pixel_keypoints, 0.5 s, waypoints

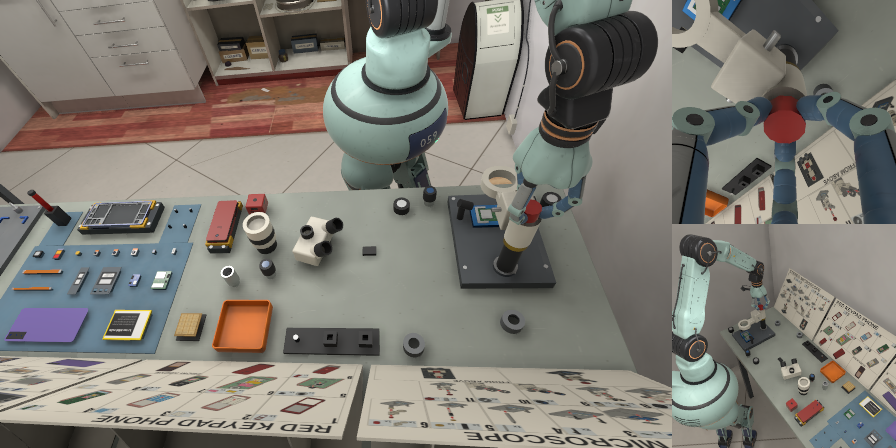R 307 -25 595, 12 60 79, 13 78 -62, 24, tips 0 -19 146, 17 10 146, -17 11 146. Base. Camera 1514, -13 -60 -79

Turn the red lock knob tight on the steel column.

R716388497702463486681486510t500533478i461479466m538475465 B499500500
